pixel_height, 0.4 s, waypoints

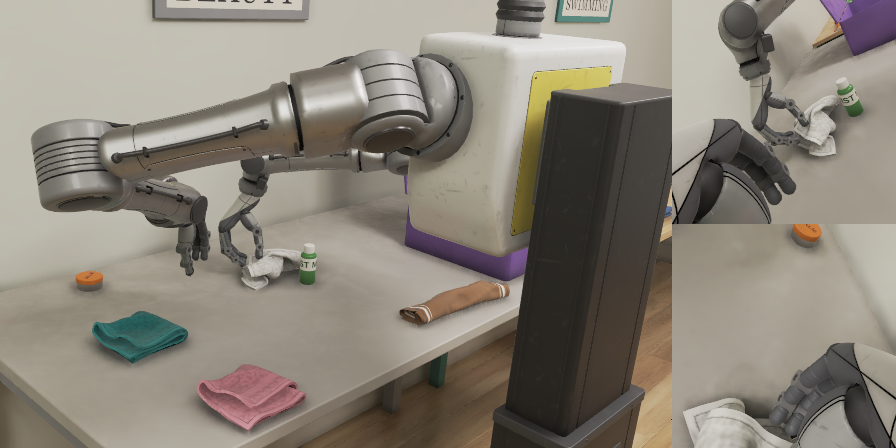R -157 620 1626, 41 91 -5, -91 41 -1, 24, tips 15 31 134, 25 70 135, 6 71 135, -11 70 132. L -239 545 1386, 11 98 19, -16 20 -97, 38, tips 14 -23 134, 25 -78 135, 7 -78 135, -12 -78 131. Base. Camera 667, 2 31 95, 100 -7 0

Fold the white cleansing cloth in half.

R251254050500500500487t501508499i500493500m500494500r500493500 L194260122500500500501t500500500i500500500m500500500 B500500500
